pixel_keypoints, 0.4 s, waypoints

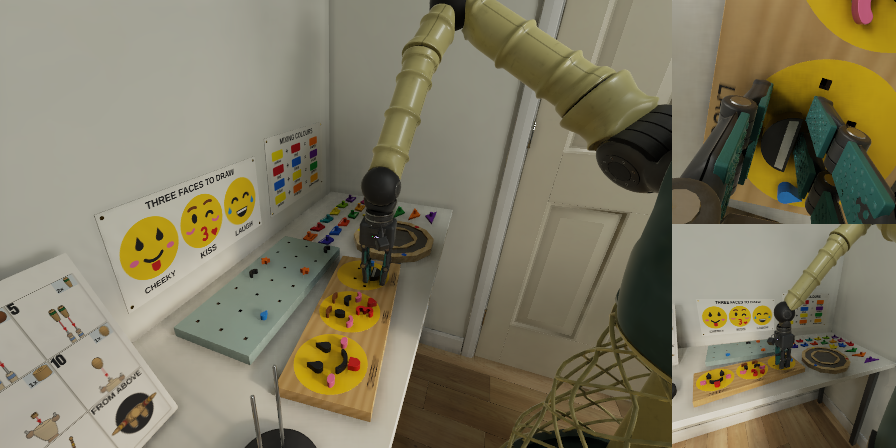R 100 124 818, 0 90 43, -96 -12 25, 29. Base. Camera 510, 0 -90 -43

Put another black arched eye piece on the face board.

R539495496546562496527557496 B500500500
